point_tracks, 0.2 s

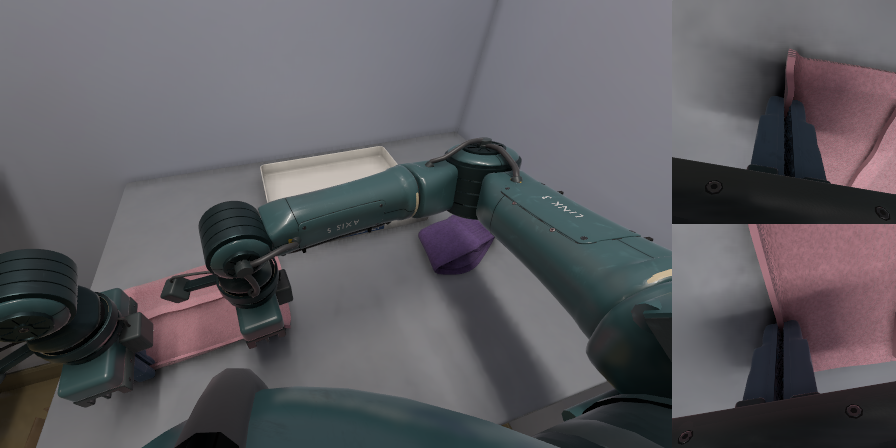R -105 157 449, -2 68 74, -38 -69 62, 3. L -265 199 406, -1 67 74, -37 -69 62, 3. Base. Head -17 45. Camera 1263, 0 -71 -70
0: (251.0, 284.6, 0.360)
1: (267.7, 332.6, 0.442)
2: (264.3, 319.2, 0.456)
10: (90.1, 333.6, 0.317)
11: (142.9, 359.4, 0.413)
12: (142.3, 376.1, 0.399)
base: (0.000, 0.000, 0.000)
head: (-0.301, 0.779)

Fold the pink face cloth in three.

0: (244.6, 265.2, 0.358)
1: (263.4, 318.5, 0.437)
2: (260.6, 307.0, 0.451)
10: (84.3, 312.4, 0.316)
11: (138.3, 347.1, 0.409)
12: (137.3, 361.1, 0.396)
head: (-0.302, 0.778)
